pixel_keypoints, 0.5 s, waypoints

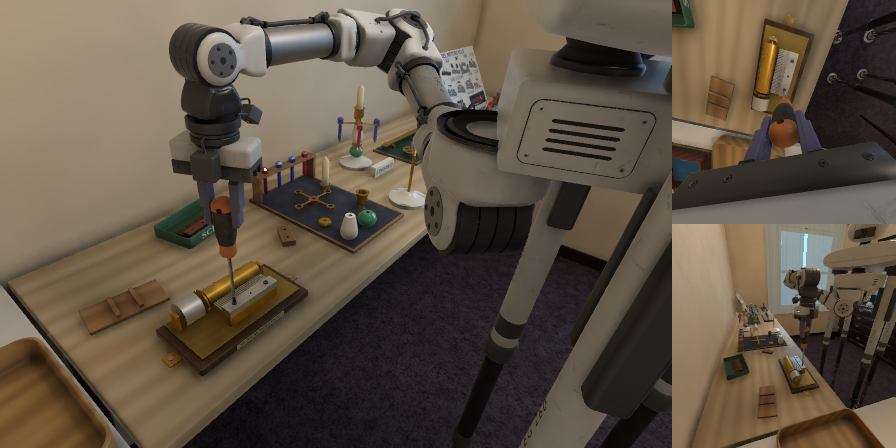R -166 -11 591, -5 85 53, 98 14 -12, 31. Base. Camera 1348, 5 -84 -54

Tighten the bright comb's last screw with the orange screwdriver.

R378366494380484484394482505 B500500500
